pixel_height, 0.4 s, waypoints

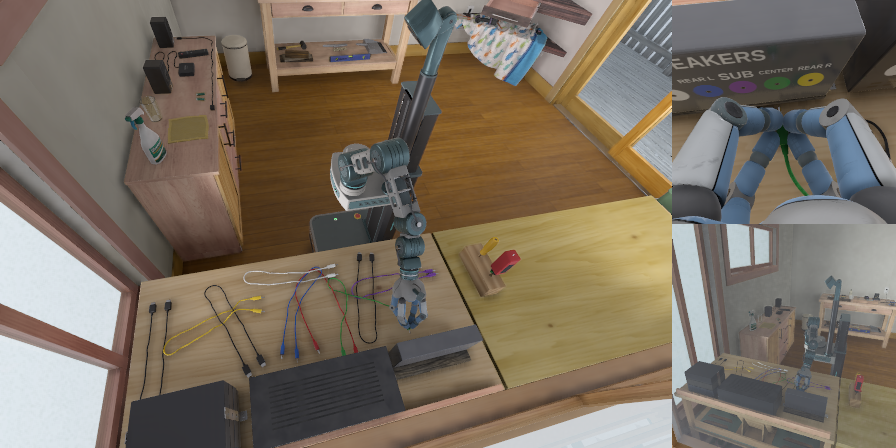R 304 995 307, 7 71 -70, -76 50 43, 13, tips 0 -14 156, 12 0 155, 0 18 157, -19 0 157. Base. Camera 1083, 5 82 57, 100 -7 0

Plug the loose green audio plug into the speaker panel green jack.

R409328088500500500487t500500500i500500500m500494497r506500498 B500500500
